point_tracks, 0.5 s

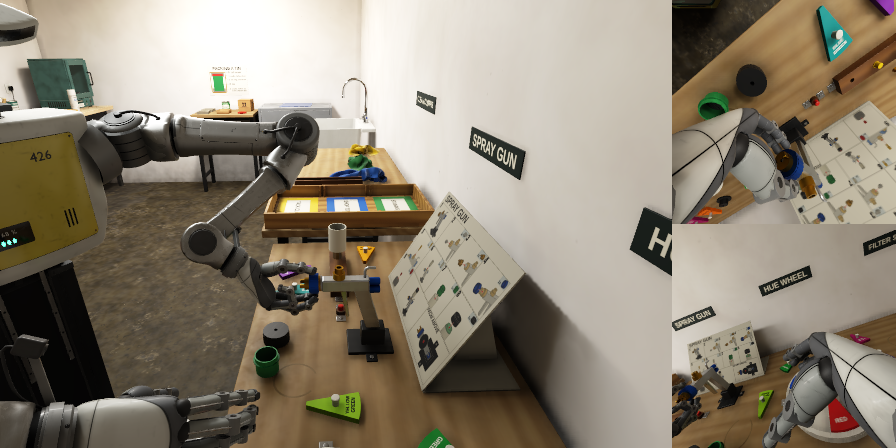R -164 220 490, 35 18 92, 94 0 -35, 104, tips 9 -10 133, 25 112 135, 6 113 135, -11 113 131. L -54 126 803, 100 -3 3, -2 -92 -38, 48, tips 13 -19 134, 25 -83 135, 7 -83 136, -11 -43 70. Base. Camera 596, -1 -92 -40
0: (127.8, 424.2, 0.380)
1: (169.0, 388.0, 0.512)
2: (248.4, 403.4, 0.468)
3: (0.009, -0.010, 0.133)
4: (0.025, 0.112, 0.135)
5: (0.006, 0.113, 0.135)
6: (-0.011, 0.113, 0.131)
10: (251.7, 284.9, 0.800)
11: (308.6, 268.9, 0.791)
12: (309.9, 296.9, 0.816)
13: (0.013, -0.019, 0.134)
14: (0.025, -0.083, 0.135)
15: (0.007, -0.083, 0.136)
16: (-0.011, -0.043, 0.070)
base: (0.000, 0.000, 0.000)

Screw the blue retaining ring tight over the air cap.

0: (128.8, 422.1, 0.380)
1: (169.6, 386.7, 0.513)
2: (249.0, 401.9, 0.469)
5: (0.007, 0.113, 0.135)
10: (251.8, 284.0, 0.800)
11: (309.5, 269.8, 0.829)
12: (309.2, 296.0, 0.780)
13: (0.014, -0.019, 0.134)
14: (0.025, -0.082, 0.135)
16: (-0.011, -0.043, 0.072)
